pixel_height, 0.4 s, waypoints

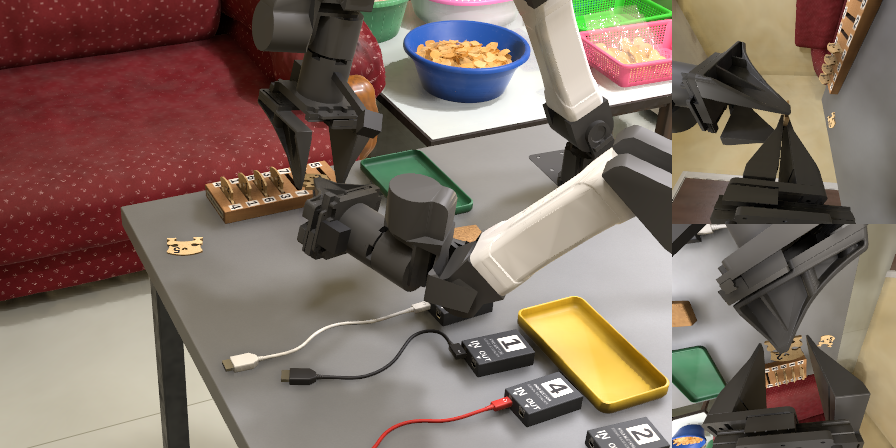R -2 666 1162, -21 98 -7, -84 -21 -50, 56. L 0 677 1164, -71 -7 70, -19 98 -9, 3. Camera 797, 1 53 85, 100 -2 0

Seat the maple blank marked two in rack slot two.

R328166147482498493512 L333181125504505504497
